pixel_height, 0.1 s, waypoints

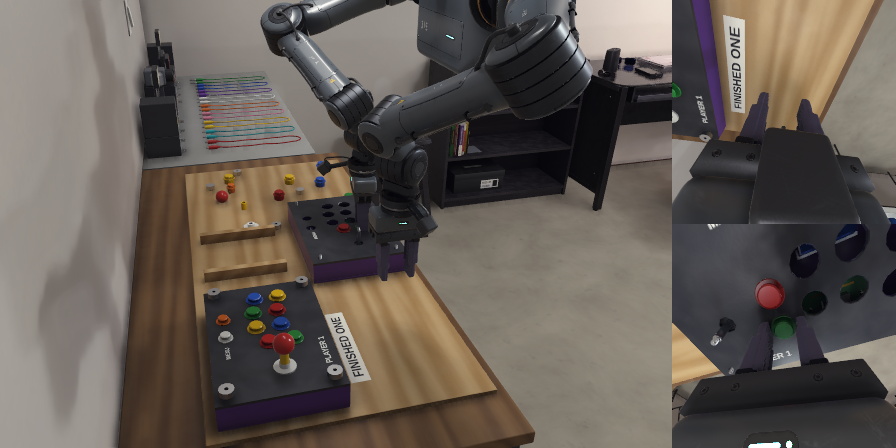R 58 641 1237, 0 100 0, -8 0 100, 32. L 106 578 924, 0 100 0, 97 0 25, 40. Base. Camera 720, 0 46 89, 100 0 0

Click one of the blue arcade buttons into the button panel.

R352198110499500500500 L395269143501501500500 B500500500
